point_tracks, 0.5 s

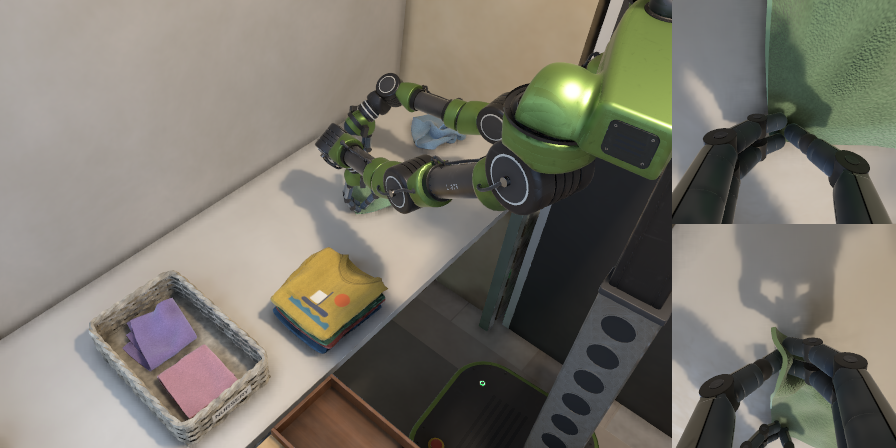R 43 -194 1843, -20 73 65, 92 -7 37, 0, tips 0 -4 141, 12 7 144, -12 7 144. L 66 -52 1743, 0 69 72, 100 -6 6, 0, tips 0 9 145, 12 -6 145, -12 -5 145. Base. Camera 2050, 1 -70 -72
0: (359.4, 121.5, 1.765)
1: (346.7, 156.2, 1.839)
2: (353.0, 155.9, 1.847)
3: (0.000, -0.004, 0.141)
4: (0.012, 0.007, 0.144)
5: (-0.012, 0.007, 0.144)
10: (360.4, 171.2, 1.657)
11: (362.8, 203.8, 1.744)
12: (355.6, 204.3, 1.743)
13: (0.000, 0.009, 0.145)
14: (0.012, -0.006, 0.145)
15: (-0.012, -0.005, 0.145)
base: (0.000, 0.000, 0.000)

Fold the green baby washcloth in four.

0: (359.3, 121.5, 1.765)
1: (346.6, 156.1, 1.839)
2: (353.0, 155.9, 1.847)
3: (0.000, 0.017, 0.128)
4: (0.012, -0.012, 0.134)
5: (-0.012, -0.009, 0.135)
10: (359.8, 167.7, 1.646)
11: (363.5, 201.0, 1.733)
12: (351.8, 201.3, 1.731)
13: (0.000, 0.015, 0.146)
14: (0.012, -0.015, 0.147)
15: (-0.012, -0.015, 0.147)
